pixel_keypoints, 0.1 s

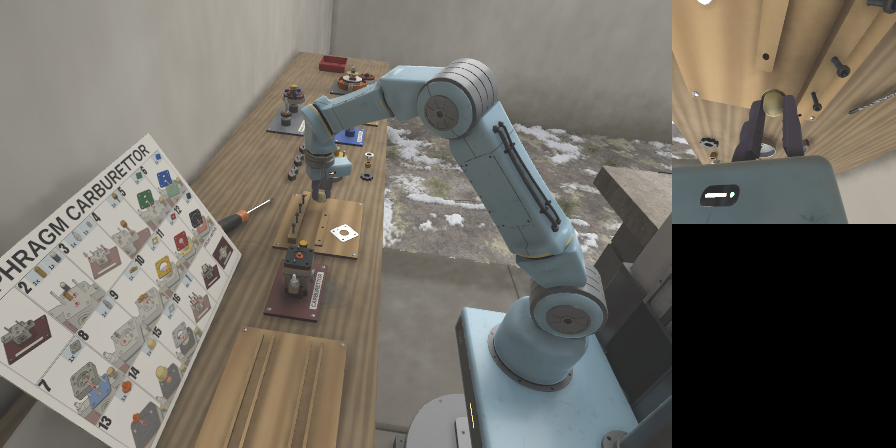R -46 -73 967, -9 79 60, -92 17 -35, 21. Camera 579, 8 -79 -60

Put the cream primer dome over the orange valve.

R483381463486448465473451467
